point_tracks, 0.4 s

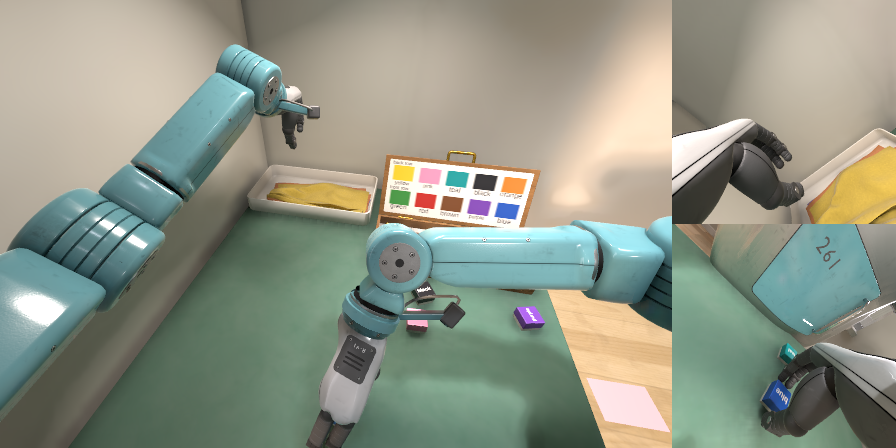R 7 240 394, -12 72 69, -46 57 -68, 46, tips 15 16 124, 21 78 125, 4 78 126. L -86 -187 636, 4 51 86, -10 86 -51, 33, tips 15 -23 124, 21 -71 125, 4 -71 125. Base. Head 0 40. Camera 460, 0 -76 -64
0: (356.2, 373.2, 0.312)
1: (351.2, 384.2, 0.417)
2: (328.1, 434.8, 0.372)
3: (0.015, 0.016, 0.124)
4: (0.021, 0.078, 0.125)
5: (0.004, 0.078, 0.126)
10: (283.3, 81.3, 0.533)
11: (291.7, 142.7, 0.623)
12: (295.9, 124.8, 0.650)
13: (0.015, -0.023, 0.124)
14: (0.021, -0.071, 0.125)
15: (0.004, -0.071, 0.125)
base: (0.000, 0.000, 0.000)
head: (0.001, 0.701)

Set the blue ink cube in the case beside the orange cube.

0: (356.2, 373.3, 0.311)
1: (348.6, 389.8, 0.411)
2: (331.1, 428.2, 0.377)
3: (0.015, 0.024, 0.125)
4: (0.021, 0.069, 0.125)
5: (0.004, 0.068, 0.126)
10: (283.4, 81.4, 0.534)
11: (291.7, 142.8, 0.623)
12: (295.9, 124.8, 0.650)
head: (0.003, 0.701)
